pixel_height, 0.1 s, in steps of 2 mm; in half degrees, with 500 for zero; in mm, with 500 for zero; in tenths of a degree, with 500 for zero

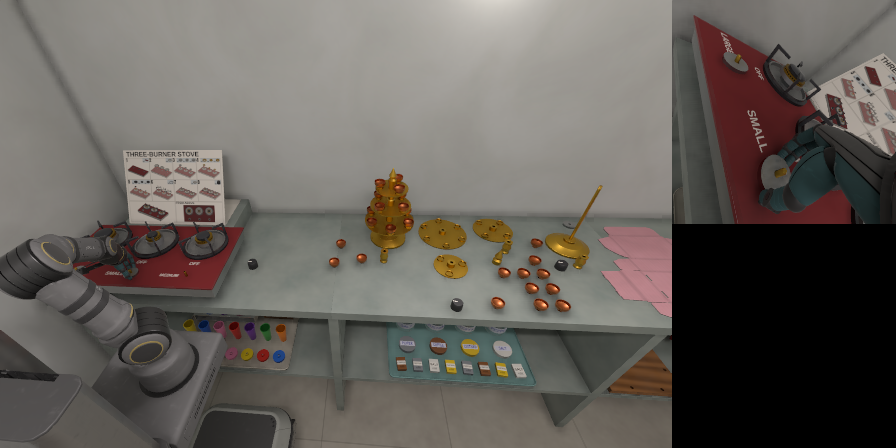R -740 730 711, 1 100 1, -42 0 91, 40, tips 12 10 104, 17 63 105, 4 63 105. Base. Camera 1678, -3 61 79, 100 4 0

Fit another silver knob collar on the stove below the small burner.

R129270474500500500503t500499500i500503500m500503500 B500500500
